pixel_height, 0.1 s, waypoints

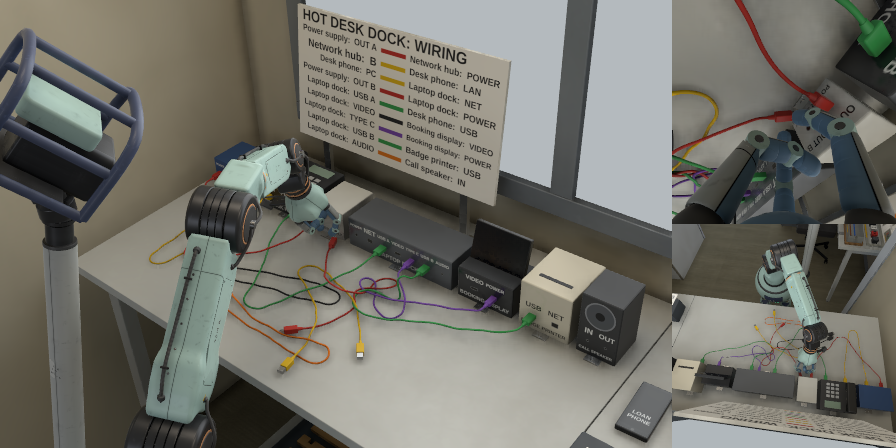R -107 1135 1566, 26 93 25, 61 -36 71, 29, tips 0 29 102, 17 10 147, -16 10 147. Base. Camera 1179, -4 58 81, 100 7 0

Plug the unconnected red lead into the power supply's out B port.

R322233043497484504500t500500500i501499500m500501500 B501499500
